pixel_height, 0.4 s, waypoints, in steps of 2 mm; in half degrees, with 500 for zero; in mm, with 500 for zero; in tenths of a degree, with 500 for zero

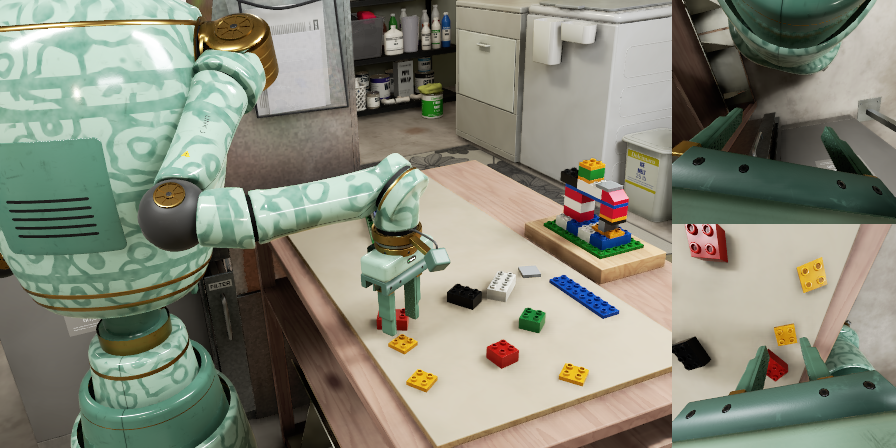R 57 513 782, 1 100 1, -69 1 -72, 44. L -421 659 1181, 0 100 0, -100 0 7, 110. Base. Camera 1321, -3 41 91, 100 8 0

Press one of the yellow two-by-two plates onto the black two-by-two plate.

R399320403500503500500 L166287331 B500500500
